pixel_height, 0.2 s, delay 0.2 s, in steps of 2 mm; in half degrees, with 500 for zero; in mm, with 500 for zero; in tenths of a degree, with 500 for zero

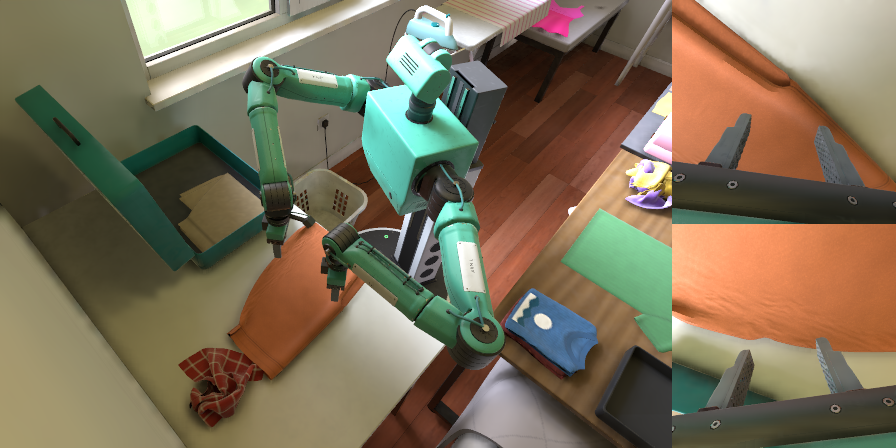R -112 1017 751, 0 100 0, -12 0 -99, 63. L 55 1022 616, 0 100 0, -12 0 -99, 64. Base. Camera 1896, 4 77 63, 100 -5 0

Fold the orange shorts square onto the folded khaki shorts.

R281248427500535500500 L333289427499536500498 B500500500
